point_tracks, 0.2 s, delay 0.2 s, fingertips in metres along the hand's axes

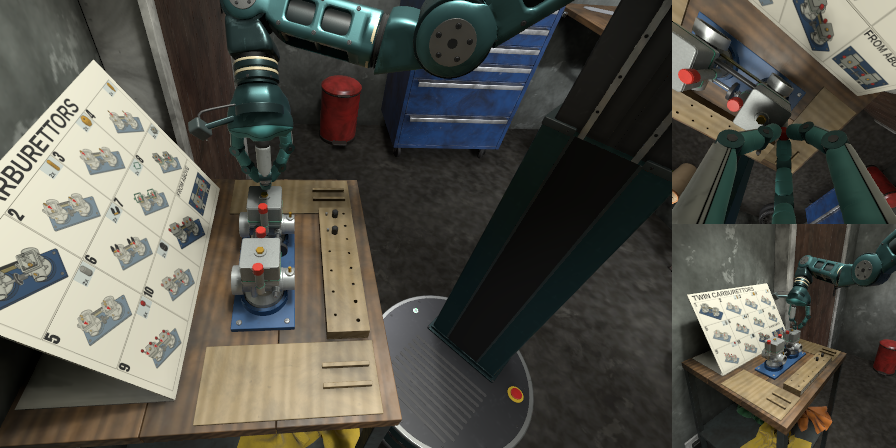R -117 -79 601, -8 69 72, -19 -72 67, 8, tips 0 -13 152, 11 6 152, -10 6 152. Base. Camera 520, 8 -69 -72
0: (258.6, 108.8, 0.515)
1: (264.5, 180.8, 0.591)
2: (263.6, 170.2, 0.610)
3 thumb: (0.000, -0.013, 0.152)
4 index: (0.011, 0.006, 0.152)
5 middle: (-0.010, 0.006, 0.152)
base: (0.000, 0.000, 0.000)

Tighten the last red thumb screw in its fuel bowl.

0: (258.2, 108.6, 0.515)
1: (260.2, 178.5, 0.595)
2: (267.8, 172.2, 0.607)
3 thumb: (0.000, 0.005, 0.142)
4 index: (-0.010, -0.006, 0.137)
5 middle: (0.011, -0.007, 0.137)
